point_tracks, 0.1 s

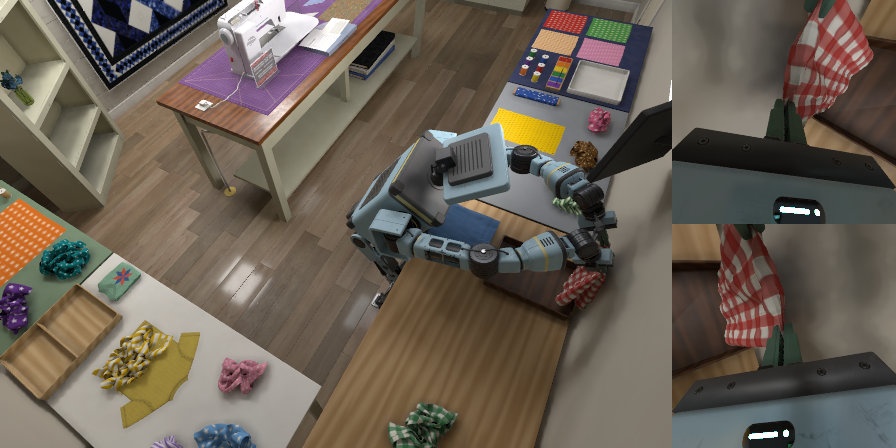R 947 161 1348, 69 48 54, 64 -5 -77, 3. L 1001 70 1408, 49 82 31, -70 16 70, 4. Base. Camera 1576, -8 -56 -82
0: (589.8, 253.6, 1.282)
1: (596.9, 268.1, 1.356)
2: (604.5, 268.3, 1.339)
10: (594.4, 215.3, 1.371)
11: (599.8, 242.2, 1.416)
12: (607.3, 241.4, 1.400)
base: (0.000, 0.000, 0.000)

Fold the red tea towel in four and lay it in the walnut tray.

0: (586.0, 255.3, 1.297)
1: (594.1, 269.6, 1.369)
2: (600.7, 269.9, 1.353)
10: (591.6, 217.5, 1.385)
11: (597.5, 244.0, 1.429)
12: (603.8, 243.4, 1.415)
